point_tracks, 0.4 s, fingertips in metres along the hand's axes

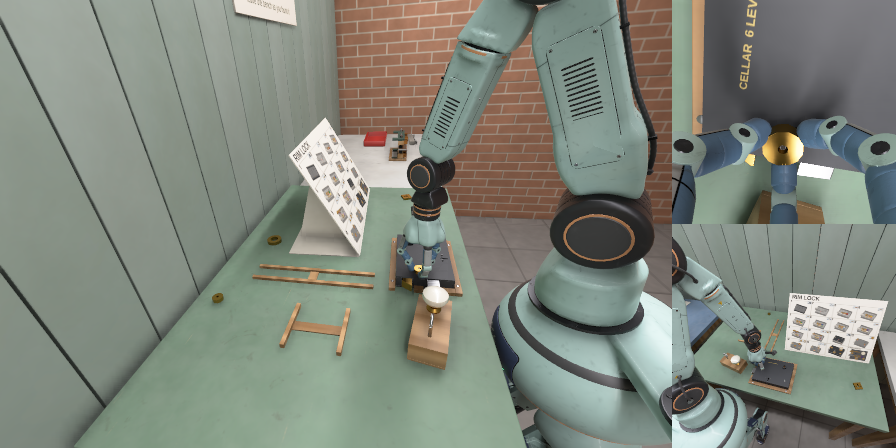R 209 110 749, 5 87 49, 87 21 -45, 20, tips 0 -18 147, 15 10 147, -15 9 146. Base. Camera 524, -6 -87 -49
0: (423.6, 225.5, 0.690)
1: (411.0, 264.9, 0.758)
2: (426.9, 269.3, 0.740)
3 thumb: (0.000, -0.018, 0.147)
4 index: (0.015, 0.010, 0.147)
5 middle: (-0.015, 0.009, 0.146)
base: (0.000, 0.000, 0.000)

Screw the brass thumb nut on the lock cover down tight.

0: (423.6, 225.5, 0.690)
1: (409.3, 263.8, 0.762)
2: (428.6, 270.4, 0.736)
3 thumb: (0.000, -0.024, 0.147)
4 index: (0.021, 0.012, 0.146)
5 middle: (-0.020, 0.012, 0.146)
